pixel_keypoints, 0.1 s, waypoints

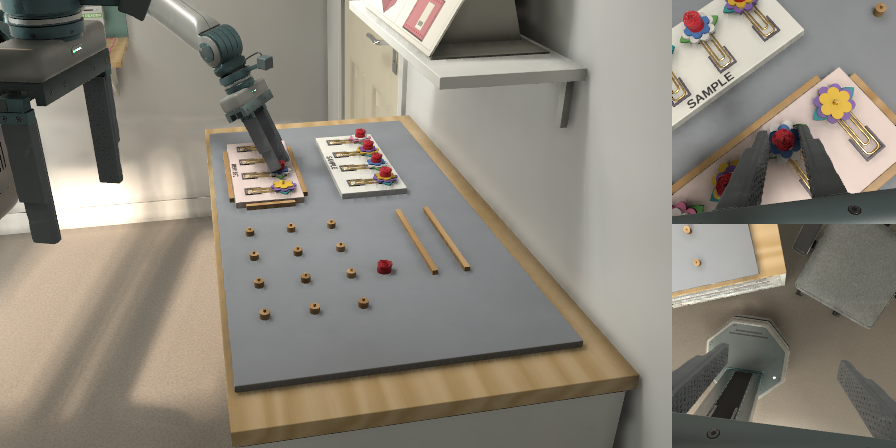R -260 -26 714, 0 89 46, -15 46 -88, 128. L -121 -132 1469, 43 86 28, -33 44 -84, 35. Base. Camera 616, -1 -89 -46

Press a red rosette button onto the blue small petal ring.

R224290500277419500209513500 L416323498436408498447394498 B499500500
